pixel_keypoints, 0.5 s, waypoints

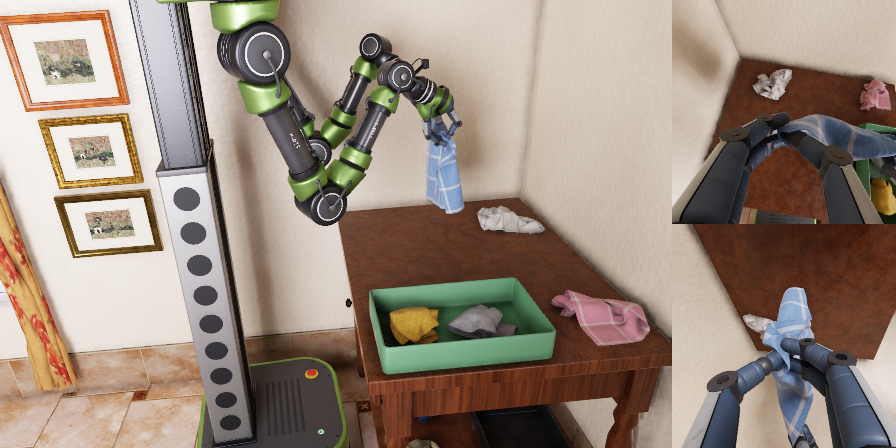R 287 -224 1333, 36 66 66, -93 30 20, 0, tips 0 -5 141, 12 5 144, -12 5 143. L 269 -325 1459, 65 63 42, 16 42 -89, 0, tips 0 3 144, 12 -3 147, -12 -1 146. Base. Camera 1542, -5 -90 -43

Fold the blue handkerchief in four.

R603339501615385509608389509t500521487i500483491m500483491 L579281488605328489602326489t500471480i500526484m500523486 B500500500
